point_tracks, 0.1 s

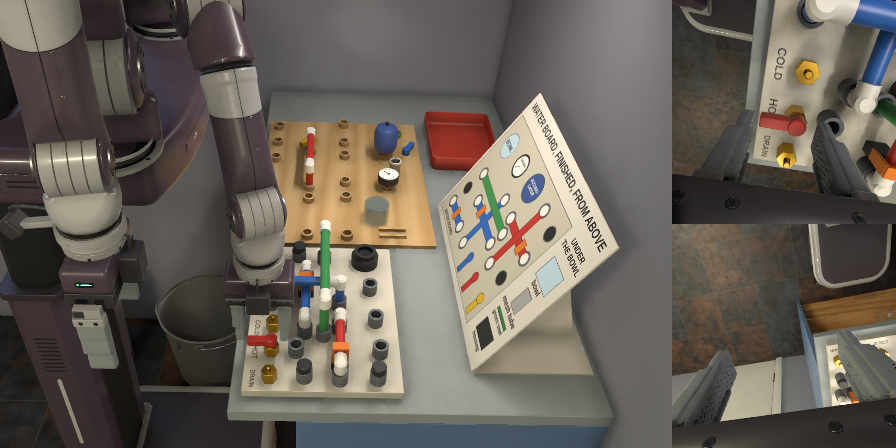R -254 113 766, -4 77 63, -1 -63 77, 94. L -110 156 1000, -4 77 64, 100 2 3, 54. Base. Camera 828, 4 -77 -63
0: (94.2, 242.5, 0.690)
1: (101.1, 360.7, 0.722)
2: (125.8, 286.1, 0.811)
10: (258.6, 269.6, 0.923)
11: (286.1, 328.0, 1.001)
12: (236.6, 327.0, 0.998)
base: (0.000, 0.000, 0.000)

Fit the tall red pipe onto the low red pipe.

0: (94.2, 242.2, 0.691)
1: (101.0, 360.4, 0.723)
2: (125.8, 285.9, 0.811)
10: (262.6, 238.0, 0.927)
11: (289.7, 298.6, 1.005)
12: (240.4, 297.6, 1.003)
